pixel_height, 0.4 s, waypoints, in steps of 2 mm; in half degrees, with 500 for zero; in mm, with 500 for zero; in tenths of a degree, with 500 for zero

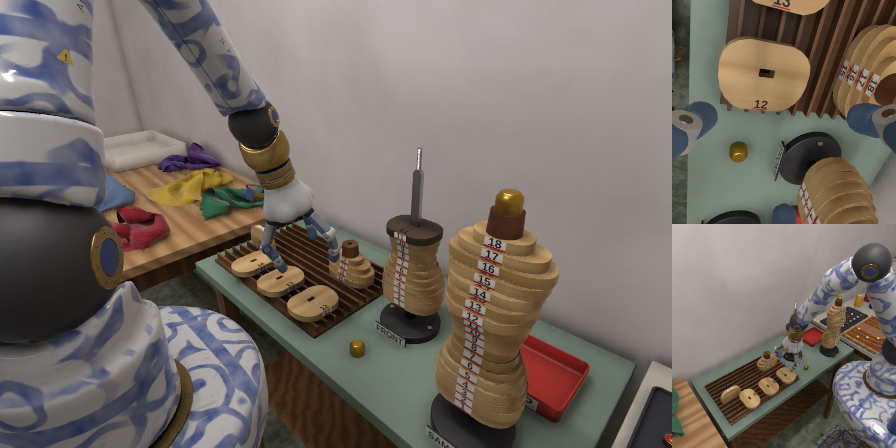R -63 356 619, 25 96 12, 86 -28 42, 92, tips 0 -55 147, 46 26 147, -47 27 147. Base. Camera 1275, -2 44 90, 100 4 0

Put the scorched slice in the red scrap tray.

R327204500499553499508t500497500i505503500m496502499 B500500500
